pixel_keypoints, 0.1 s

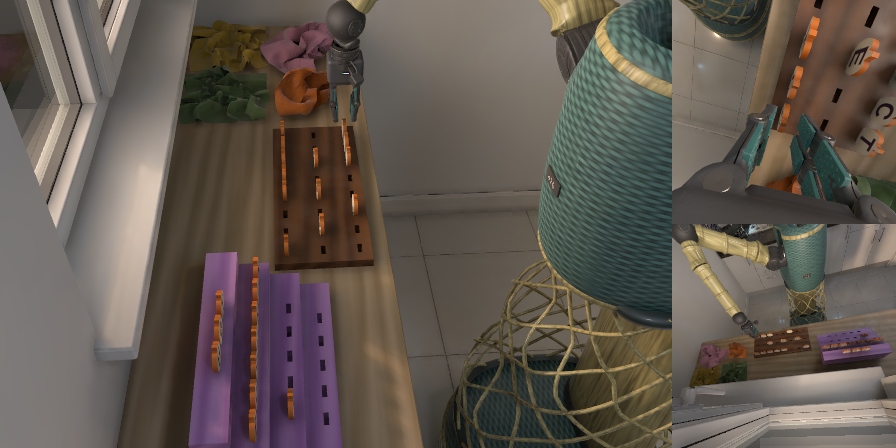R 19 -272 1640, -1 72 69, -100 5 -6, 30. Camera 1026, 1 -72 -69

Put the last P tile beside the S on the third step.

R508265502518330502497331502
